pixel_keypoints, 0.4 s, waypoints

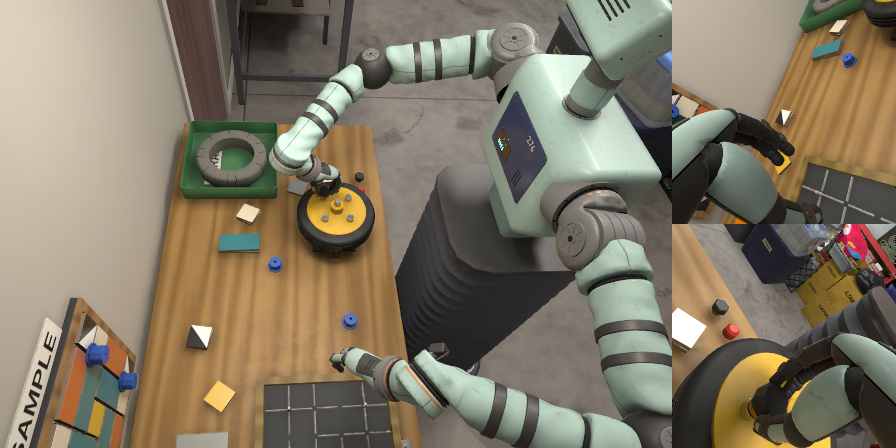R -29 -85 1132, -8 57 82, 93 -25 27, 24, tips 12 21 105, 20 59 106, 5 57 106. L 38 268 786, -8 56 82, 86 46 -23, 47, tips 13 -9 105, 20 -69 106, 6 -69 105. Base. Camera 1898, 9 -56 -83

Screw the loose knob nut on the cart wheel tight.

R491401500483451503493447499t501510498i499495499m500495498 L530689500537738500503705501t500500500i500500499m500501500 B500500500
